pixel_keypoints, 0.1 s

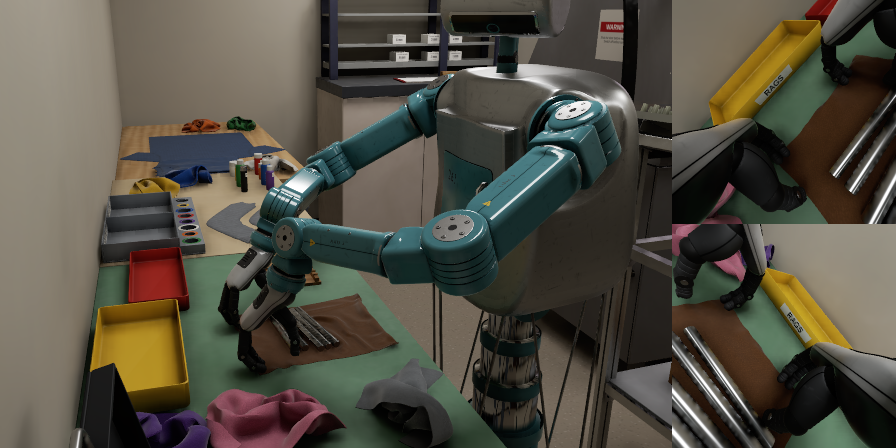R -165 183 1299, 10 93 36, -82 28 -49, 41, tips 15 19 124, 21 75 126, 4 75 125. L -102 228 1141, 30 89 35, 93 -35 9, 46, tips 15 -17 124, 21 -78 125, 4 -77 125. Base. Camera 589, 0 -95 -31

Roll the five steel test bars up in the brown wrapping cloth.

R407557502432629504400648500t500494500i500510500m500505500 L417611501460686500422710500t500500500i500495501 B500500500
